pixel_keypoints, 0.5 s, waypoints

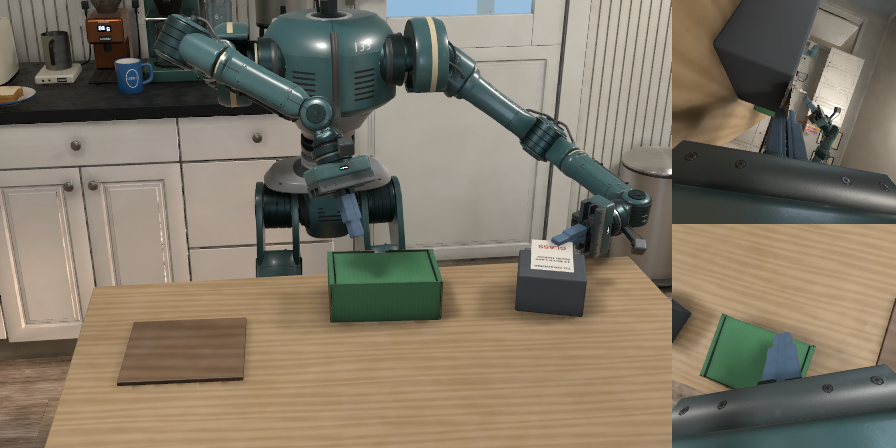R 34 11 1500, 29 95 -6, -84 23 -49, 0. L 426 35 1665, -84 32 -44, -4 -84 -54, 0. Base. Camera 1655, -1 -91 -41

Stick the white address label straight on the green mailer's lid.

L759458486715484486715493485 B500500500
